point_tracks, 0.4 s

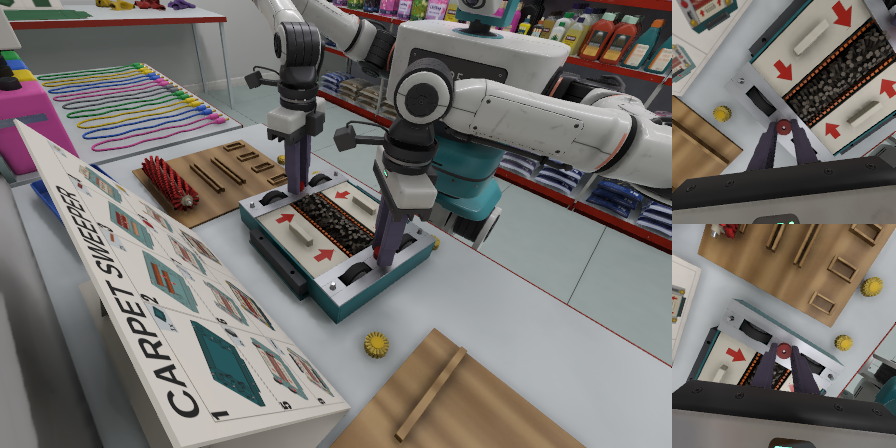R -80 -85 650, -8 76 64, 44 -55 71, 25. L 79 46 516, -8 76 64, -12 -65 75, 26. Base. Camera 428, 8 -76 -65
0: (297.2, 128.4, 0.573)
1: (291.4, 187.8, 0.634)
2: (302.6, 178.0, 0.666)
10: (396.8, 191.1, 0.439)
11: (378.5, 240.6, 0.534)
12: (384.9, 260.2, 0.499)
base: (0.000, 0.000, 0.000)

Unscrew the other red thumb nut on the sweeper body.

0: (297.8, 128.5, 0.573)
1: (297.3, 185.3, 0.643)
2: (297.8, 180.0, 0.658)
10: (396.7, 191.0, 0.439)
11: (377.6, 246.4, 0.522)
12: (385.6, 253.6, 0.510)
